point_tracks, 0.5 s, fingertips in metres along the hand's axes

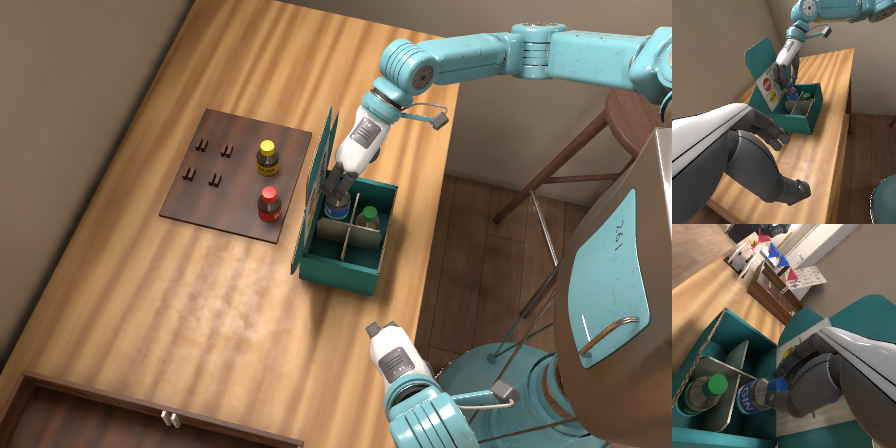R 11 -60 1050, -28 54 79, -53 59 -60, 17, tips 16 29 124, 21 61 125, 4 62 125. L 94 183 824, 22 33 92, 53 75 -40, 57, tips 15 -11 125, 21 -83 126, 4 -83 125. Base. Camera 997, 7 -51 -86
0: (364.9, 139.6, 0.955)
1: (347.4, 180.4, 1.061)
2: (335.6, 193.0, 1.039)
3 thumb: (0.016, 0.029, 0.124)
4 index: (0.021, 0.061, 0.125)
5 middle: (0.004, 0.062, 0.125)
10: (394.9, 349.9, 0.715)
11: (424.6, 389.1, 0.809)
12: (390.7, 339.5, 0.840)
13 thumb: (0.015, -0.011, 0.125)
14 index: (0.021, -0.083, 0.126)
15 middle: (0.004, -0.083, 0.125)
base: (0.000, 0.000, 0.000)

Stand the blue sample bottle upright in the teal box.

0: (361.2, 158.8, 0.997)
1: (342.4, 198.6, 1.098)
2: (335.4, 206.1, 1.084)
3 thumb: (0.016, 0.044, 0.120)
4 index: (0.020, 0.053, 0.122)
5 middle: (0.004, 0.055, 0.123)
10: (395.0, 349.9, 0.714)
11: (424.7, 389.2, 0.809)
12: (390.8, 339.5, 0.840)
13 thumb: (0.015, -0.010, 0.125)
15 middle: (0.004, -0.082, 0.125)
